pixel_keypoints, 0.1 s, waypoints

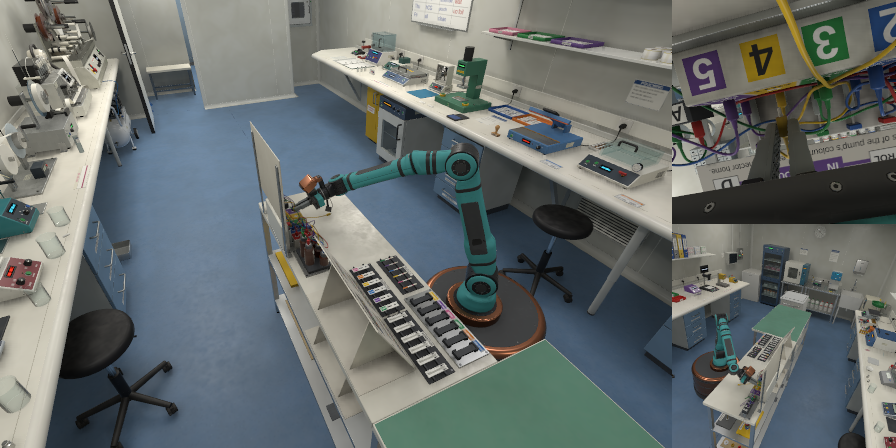R -180 -75 1612, -87 47 -15, 41 53 -74, 10. Camera 981, -1 -81 -59

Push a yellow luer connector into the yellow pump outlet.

R483458504460476501461478508
